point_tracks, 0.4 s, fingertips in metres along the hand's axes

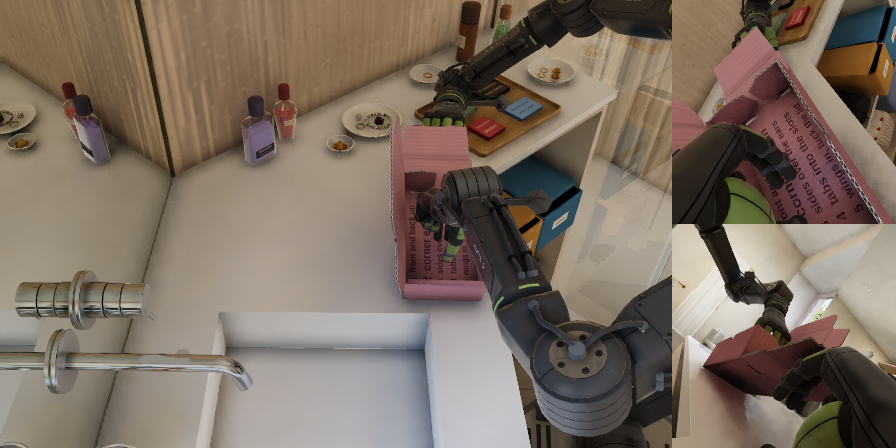R 208 -114 1331, -20 96 -18, -13 -21 -97, 40, tips 15 20 125, 23 74 125, 6 74 125, -10 40 66, -22 39 60. L 174 32 1118, -7 73 68, 3 68 -73, 31, tips 15 -24 124, 24 -70 126, 6 -70 125, -10 -40 66, -21 -39 59. Base. Camera 1715, 0 -73 -68
0: (455.9, 102.9, 1.353)
1: (444.9, 166.9, 1.360)
2: (445.5, 157.5, 1.302)
3 thumb: (0.015, 0.020, 0.125)
4 index: (0.023, 0.074, 0.125)
5 middle: (0.006, 0.074, 0.125)
6 ring: (-0.010, 0.040, 0.066)
7 little: (-0.022, 0.039, 0.060)
10: (458.9, 185.0, 1.037)
11: (447.1, 254.7, 1.100)
12: (442.6, 231.9, 1.137)
13 thumb: (0.015, -0.024, 0.124)
14 index: (0.024, -0.070, 0.126)
15 middle: (0.006, -0.070, 0.125)
16 ring: (-0.010, -0.040, 0.066)
17 little: (-0.021, -0.039, 0.059)
base: (0.000, 0.000, 0.000)

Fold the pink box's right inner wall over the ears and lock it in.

0: (455.9, 102.9, 1.353)
1: (445.0, 166.9, 1.360)
2: (445.5, 157.5, 1.302)
3 thumb: (0.015, 0.019, 0.125)
4 index: (0.023, 0.075, 0.125)
5 middle: (0.006, 0.074, 0.124)
7 little: (-0.021, 0.039, 0.059)
10: (455.3, 204.3, 1.074)
11: (444.5, 272.7, 1.134)
12: (439.6, 247.1, 1.177)
13 thumb: (0.015, -0.020, 0.124)
14 index: (0.024, -0.072, 0.125)
15 middle: (0.006, -0.073, 0.125)
17 little: (-0.021, -0.039, 0.060)
